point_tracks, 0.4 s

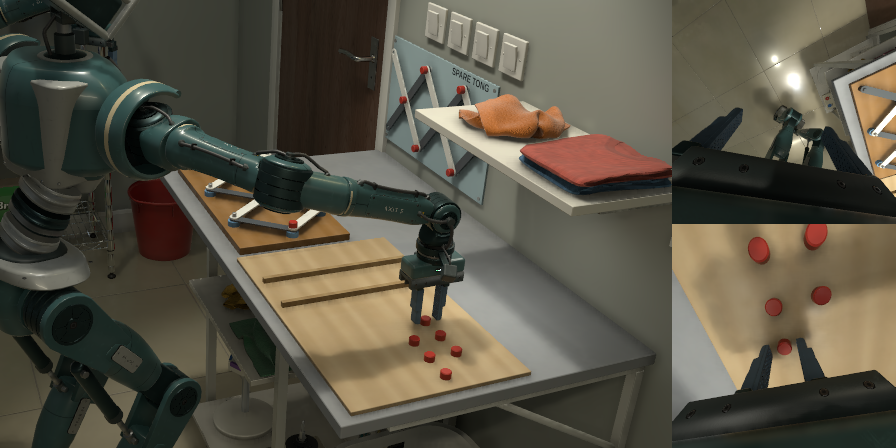R 170 169 1654, -7 91 42, -91 12 -40, 35. L -601 -372 2161, -7 90 42, 96 17 -21, 110. Base. Camera 862, 7 -91 -42
0: (432.8, 256.3, 1.603)
1: (438.2, 311.0, 1.665)
2: (412.8, 315.8, 1.643)
10: (86.6, 22.0, 2.111)
11: (113.2, 74.6, 2.148)
12: (65.3, 67.5, 2.175)
base: (0.000, 0.000, 0.000)

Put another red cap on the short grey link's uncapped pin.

0: (432.4, 258.6, 1.606)
1: (437.9, 313.1, 1.667)
2: (412.4, 317.9, 1.645)
10: (86.6, 22.1, 2.111)
11: (113.2, 74.7, 2.148)
12: (65.2, 67.6, 2.175)
